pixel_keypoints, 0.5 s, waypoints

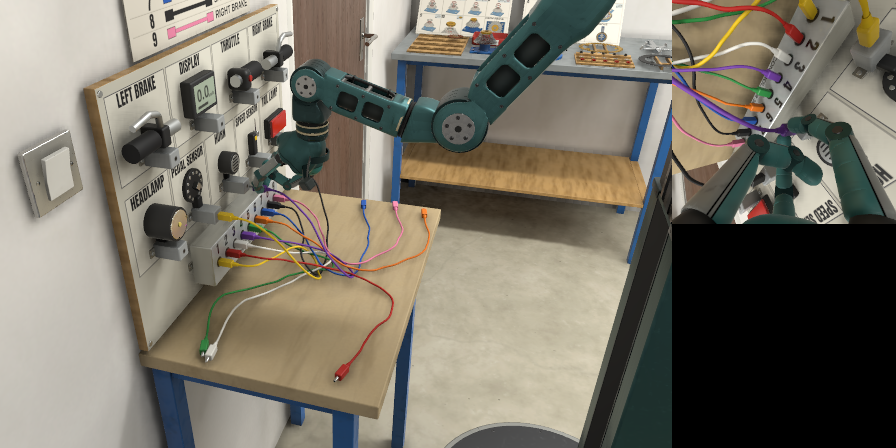R -137 -71 1175, -64 56 53, -72 -68 -15, 21, tips 0 29 104, 12 7 149, -12 7 149. Base. Camera 1511, 0 -87 -50

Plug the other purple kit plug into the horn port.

R457386504426449503417436505i487492492m512492492 B500500500
